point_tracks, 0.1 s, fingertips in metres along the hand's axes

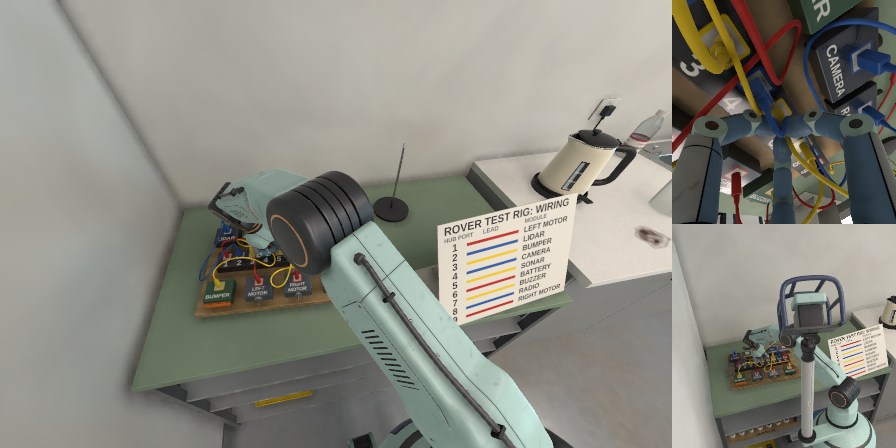R -179 71 798, 24 47 85, 75 -65 15, 6, tips 0 -13 136, 11 3 131, -8 3 131. Base. Camera 1554, 0 -68 -73
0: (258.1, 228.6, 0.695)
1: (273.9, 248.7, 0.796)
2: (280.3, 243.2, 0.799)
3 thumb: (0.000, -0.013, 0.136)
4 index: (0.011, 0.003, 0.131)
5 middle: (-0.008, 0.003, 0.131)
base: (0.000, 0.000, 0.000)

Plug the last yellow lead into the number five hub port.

0: (258.9, 230.3, 0.701)
1: (274.8, 250.0, 0.801)
2: (280.8, 244.9, 0.805)
3 thumb: (0.000, -0.016, 0.133)
4 index: (0.013, 0.007, 0.132)
5 middle: (-0.013, 0.007, 0.131)
